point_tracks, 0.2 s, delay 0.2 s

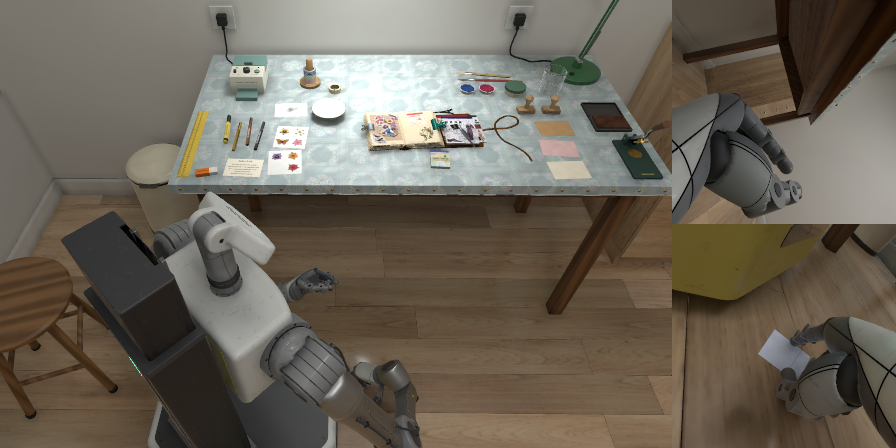R 94 578 1711, 3 68 73, -80 -43 43, 2, tips 24 72 117, 27 133 124, 7 47 80, -11 43 71. L -14 176 1403, 75 9 -66, -60 53 -60, 2, tips 16 -37 134, 17 -64 136, 7 -47 80, -11 -44 71. Camera 1666, 0 -67 -75
0: (361.9, 370.7, 1.624)
1: (364.0, 387.8, 1.707)
2: (358.9, 384.3, 1.716)
3: (0.024, 0.072, 0.117)
4: (0.027, 0.133, 0.124)
5: (0.007, 0.047, 0.080)
6: (-0.011, 0.043, 0.071)
10: (301.2, 276.8, 1.482)
11: (327.8, 285.9, 1.396)
12: (332.4, 281.3, 1.409)
13: (0.016, -0.037, 0.134)
14: (0.017, -0.064, 0.136)
15: (0.007, -0.047, 0.080)
16: (-0.011, -0.044, 0.071)

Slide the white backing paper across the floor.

0: (362.5, 371.9, 1.626)
1: (364.4, 388.9, 1.710)
2: (359.8, 385.7, 1.718)
4: (0.027, 0.129, 0.127)
10: (301.2, 276.8, 1.482)
11: (327.8, 286.0, 1.396)
12: (332.4, 281.3, 1.410)
13: (0.016, -0.037, 0.135)
